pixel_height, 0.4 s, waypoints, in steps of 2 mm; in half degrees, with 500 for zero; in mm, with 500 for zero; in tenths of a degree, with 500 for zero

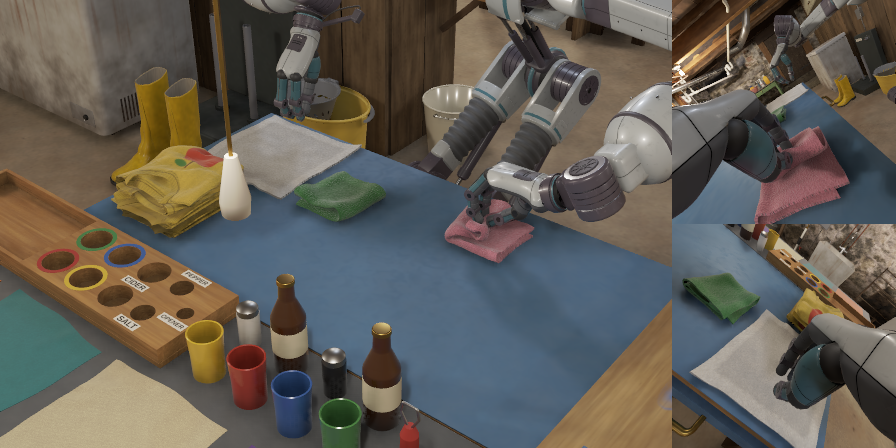R -101 924 1854, 0 100 -1, -52 -1 -85, 10, tips 21 43 153, 29 74 154, 6 73 154. L 253 961 1468, -33 90 30, 69 44 -57, 0, tips 23 -52 150, 30 -72 154, 5 -69 153. Base. Camera 1805, -2 55 84, 100 3 0

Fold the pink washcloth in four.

R300108440500500500501t500500500i500500500m500500500 L488218422500500500500t499506501i500501499m501497501
